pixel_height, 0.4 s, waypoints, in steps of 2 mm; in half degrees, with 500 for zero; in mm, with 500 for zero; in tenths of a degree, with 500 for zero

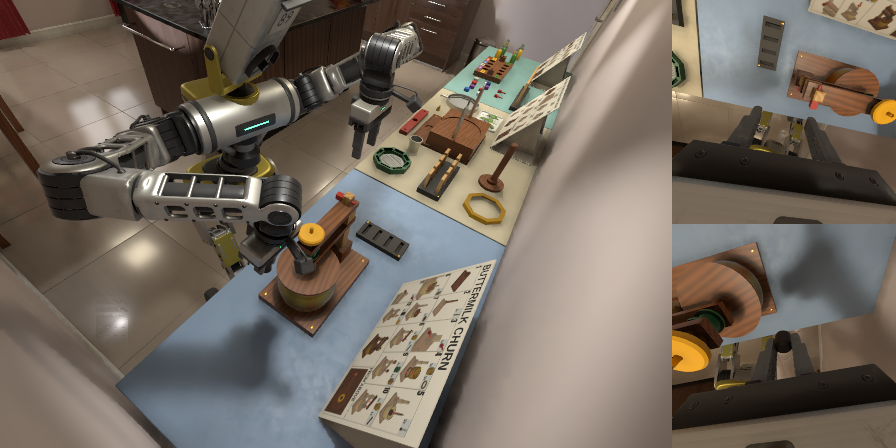R -78 549 368, -18 98 11, -56 -1 -83, 21. L 120 440 644, 1 100 0, -55 0 -83, 60. Base. Camera 1581, 9 74 66, 99 -12 0

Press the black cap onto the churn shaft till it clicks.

R300223546500499500479 L363145570500501501499 B500500500
